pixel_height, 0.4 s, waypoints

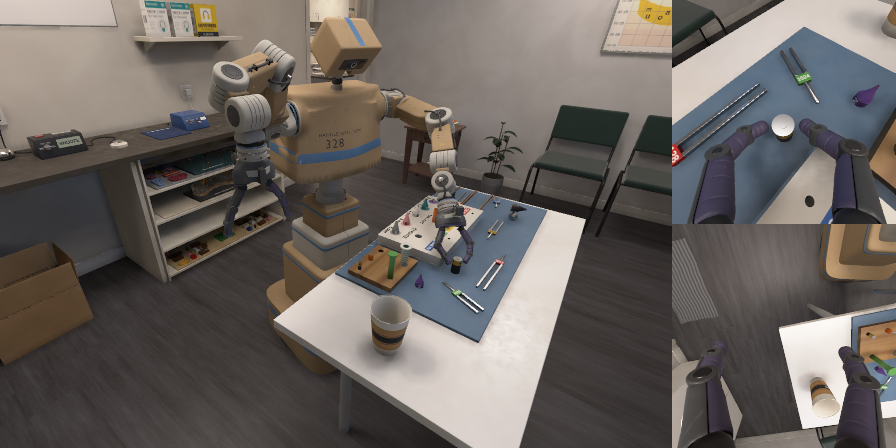R -166 382 694, 0 100 0, 78 0 62, 126, tips 0 -74 146, 0 74 147. L 362 581 840, 9 71 -70, -99 0 -13, 35, tips 0 26 146, 0 -26 147. Base. Camera 634, 1 49 87, 100 -2 0

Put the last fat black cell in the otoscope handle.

R258220251 L456258053500500500486t500491500i500507500 B500500500
